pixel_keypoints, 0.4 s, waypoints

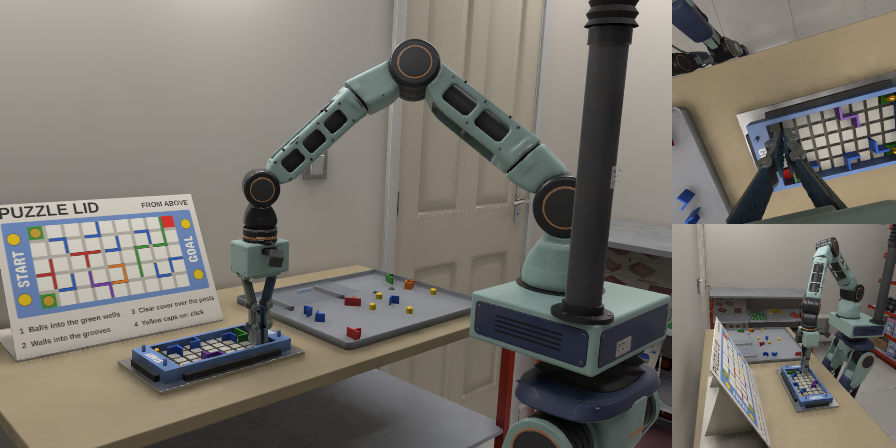R -146 209 1218, -3 98 17, -75 9 -66, 3. Base. Camera 459, 3 -99 -17

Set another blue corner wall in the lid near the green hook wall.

R423571500430660504414666496 B500500500
